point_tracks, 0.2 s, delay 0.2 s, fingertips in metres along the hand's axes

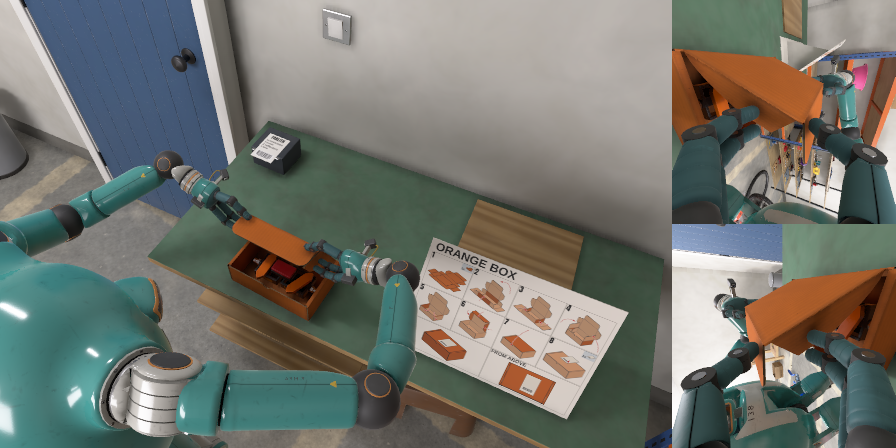R -47 79 1170, -80 -15 58, 35 67 66, 51, tips 0 -36 145, 12 33 146, -12 32 147. L -231 -9 1236, 80 60 2, 28 -35 -89, 54, tips 0 36 145, 12 -35 147, -12 -35 147. Base. Camera 1161, 1 -62 -79
0: (356.9, 266.1, 1.101)
1: (309.4, 246.8, 1.147)
2: (320.7, 265.3, 1.194)
3 thumb: (0.000, -0.036, 0.145)
4 index: (0.012, 0.033, 0.146)
5 middle: (-0.012, 0.032, 0.147)
10: (204.7, 191.0, 1.234)
11: (245.0, 214.3, 1.203)
12: (241.6, 224.6, 1.269)
13 thumb: (0.000, 0.036, 0.145)
14 index: (0.012, -0.035, 0.147)
15 middle: (-0.012, -0.035, 0.147)
base: (0.000, 0.000, 0.000)

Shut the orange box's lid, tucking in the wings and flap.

0: (350.4, 283.3, 1.106)
1: (302.2, 266.8, 1.152)
2: (317.6, 277.6, 1.204)
3 thumb: (0.000, -0.034, 0.146)
5 middle: (-0.012, 0.033, 0.147)
10: (198.8, 206.0, 1.241)
11: (236.7, 232.6, 1.211)
12: (238.2, 235.6, 1.280)
13 thumb: (0.000, 0.034, 0.145)
14 index: (0.012, -0.034, 0.147)
